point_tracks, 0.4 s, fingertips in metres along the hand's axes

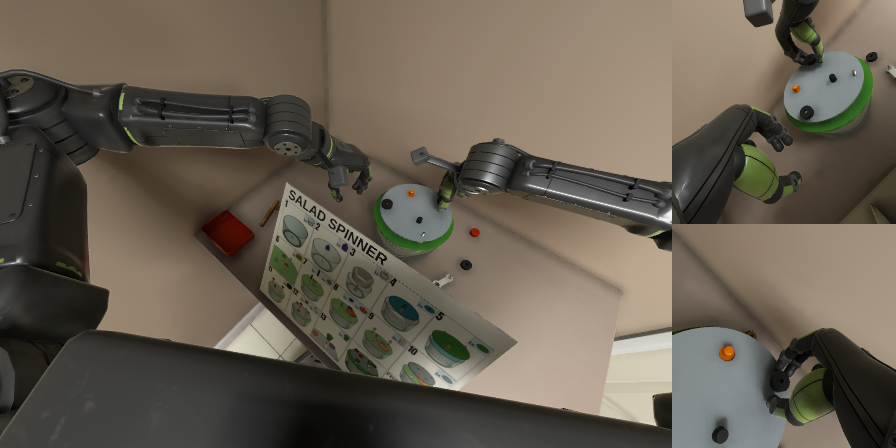R 258 -58 593, 0 56 83, 42 -75 51, 31, tips 15 24 124, 24 70 125, 6 69 125, -10 41 65, -22 40 58. L 28 -70 538, 0 55 84, -83 47 -30, 34, tips 15 -23 124, 23 -71 125, 6 -71 125, -10 -40 66, -21 -39 60. Base. Head 9 56. Camera 604, 0 -56 -83
0: (464.4, 160.4, 0.493)
1: (440.5, 206.6, 0.580)
2: (444.5, 191.7, 0.606)
3 thumb: (0.015, 0.024, 0.124)
4 index: (0.024, 0.070, 0.125)
5 middle: (0.006, 0.069, 0.125)
6 ring: (-0.010, 0.041, 0.065)
7 little: (-0.022, 0.040, 0.058)
10: (350.5, 146.6, 0.438)
11: (337.6, 196.3, 0.530)
12: (357.6, 185.8, 0.546)
13 thumb: (0.015, -0.023, 0.124)
14 index: (0.023, -0.071, 0.125)
15 middle: (0.006, -0.071, 0.125)
16 ring: (-0.010, -0.040, 0.066)
17 little: (-0.021, -0.039, 0.060)
base: (0.000, 0.000, 0.000)
head: (0.150, 0.978)

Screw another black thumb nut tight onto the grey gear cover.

0: (464.5, 160.9, 0.494)
1: (448.3, 207.3, 0.580)
2: (437.1, 191.5, 0.607)
3 thumb: (0.015, 0.023, 0.124)
5 middle: (0.006, 0.070, 0.125)
6 ring: (-0.010, 0.040, 0.066)
7 little: (-0.022, 0.040, 0.059)
10: (350.7, 146.6, 0.438)
11: (337.7, 196.3, 0.530)
12: (357.8, 185.8, 0.547)
13 thumb: (0.016, -0.023, 0.124)
